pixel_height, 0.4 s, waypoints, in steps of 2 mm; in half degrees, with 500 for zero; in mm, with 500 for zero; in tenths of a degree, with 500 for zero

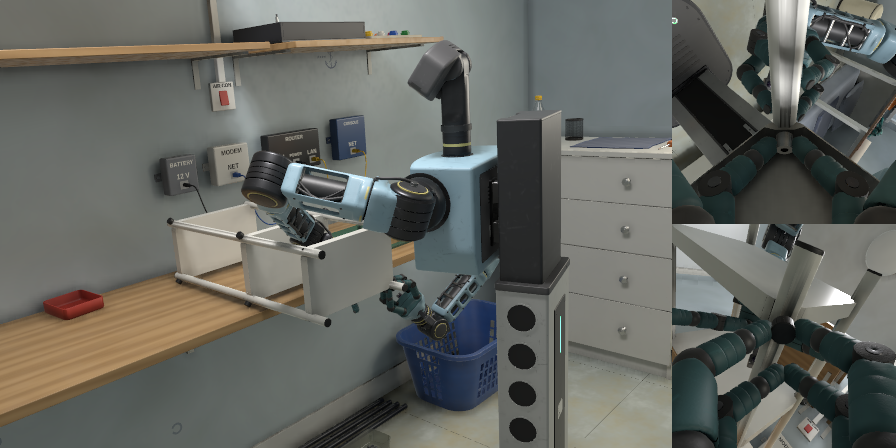R 97 539 1542, -53 -73 -43, 71 -66 23, 11, tips 18 -14 130, 19 13 131, -19 5 128, -19 -6 128. L 66 512 1518, 75 63 20, 48 -73 49, 112, tips 19 92 115, 19 -92 115, -19 -12 132, -19 13 133. Base. Camera 1346, -2 23 97, 100 8 0

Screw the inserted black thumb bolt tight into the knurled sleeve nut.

R387291396436409434489t500513494i500477489m500487493r500513493 L377278417500500500500t500500500i500501501m500506498r500493497 B500500500
